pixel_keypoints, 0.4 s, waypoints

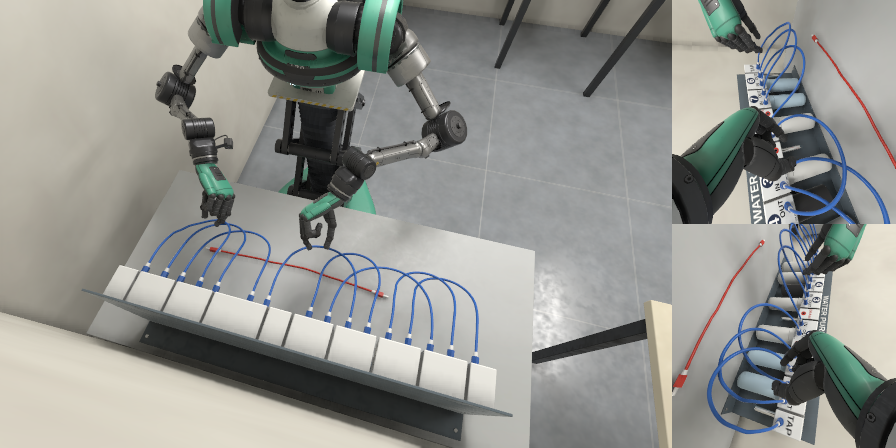R -318 -16 919, -40 86 33, 83 49 -27, 14, tips 15 26 124, 15 67 125, 7 43 75, -10 40 66, -22 40 59. L -45 50 882, 4 96 27, 100 -4 -1, 15, tips 15 -26 124, 15 -68 126, 6 -43 74, -10 -40 66, -21 -39 60. Base. Camera 1022, -2 -45 -89

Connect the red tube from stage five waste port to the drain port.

R408419581383458590388471587t500500501i500500500m500500500r500500500l500500500 L509454577530513577521519572t500501500i500500499m500500500r500500500l501500500 B500500500
